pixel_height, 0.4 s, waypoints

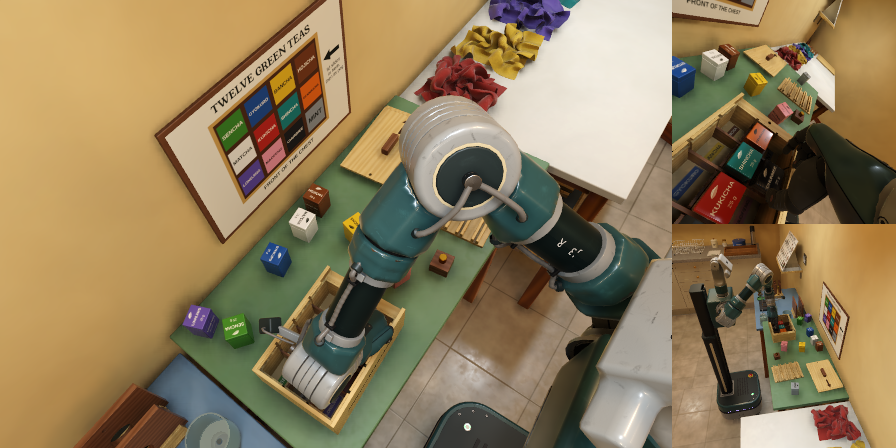R -29 780 247, 1 100 2, 54 -2 84, 36, tips 15 11 124, 15 82 126, 7 44 74, -10 41 65, -21 39 59. Base. Camera 887, -8 85 53, 100 9 0

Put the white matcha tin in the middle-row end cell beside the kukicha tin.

R337293109499444500500t500500500i500499500m500500500r500499501l500500500 B500500500
